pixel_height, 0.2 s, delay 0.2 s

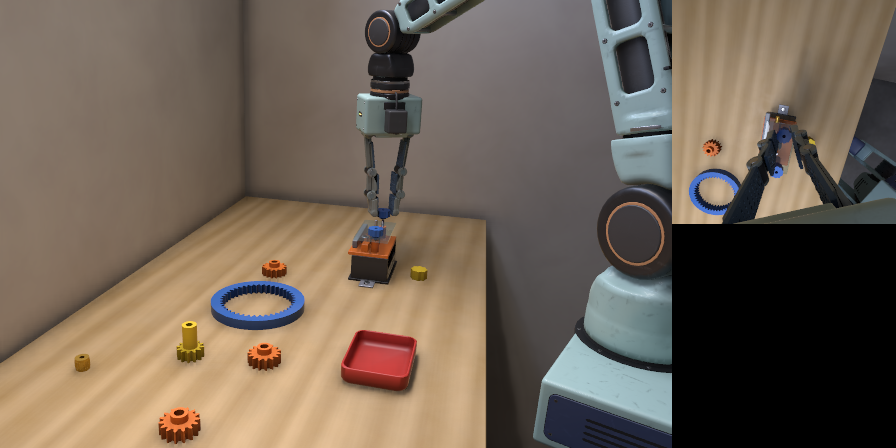R 92 284 1003, 1 100 1, 98 -1 22, 23. Base. Camera 397, 1 31 95, 100 -3 0

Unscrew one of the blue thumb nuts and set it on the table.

R384187130500555501477
